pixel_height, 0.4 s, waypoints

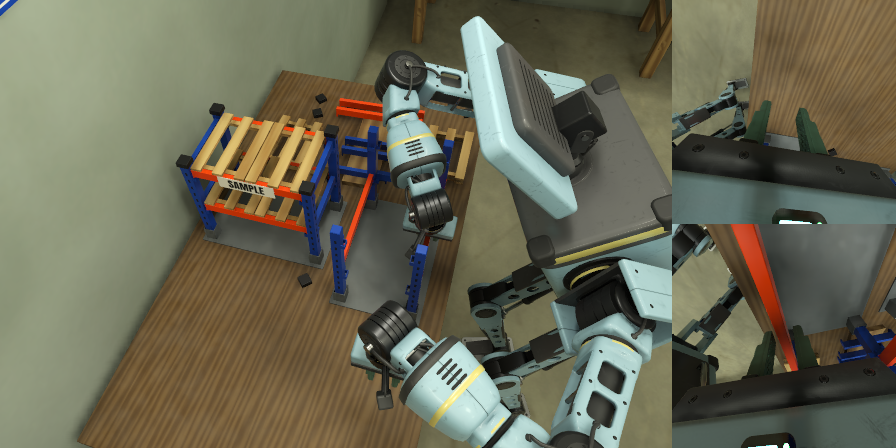R 176 1047 698, 10 94 33, -95 -1 30, 25. L 47 966 328, 0 100 -1, -95 0 30, 35. Base. Camera 1198, -4 82 57, 100 4 0

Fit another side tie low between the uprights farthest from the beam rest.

R427195266496522506505 B500500500
